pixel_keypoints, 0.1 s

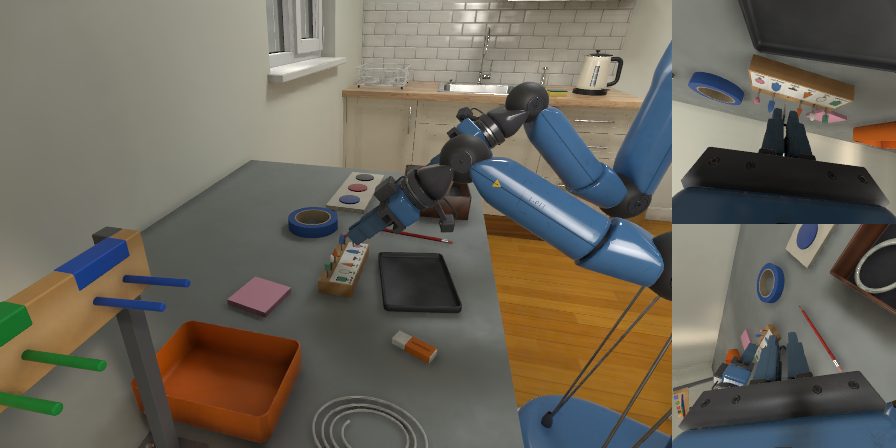R 195 -101 820, -76 59 27, 55 38 75, 14. L 39 17 719, -71 52 47, -19 49 -85, 9. Camera 409, 0 -90 -44

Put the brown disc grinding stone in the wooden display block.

R642370500 L571475515511521510515513505
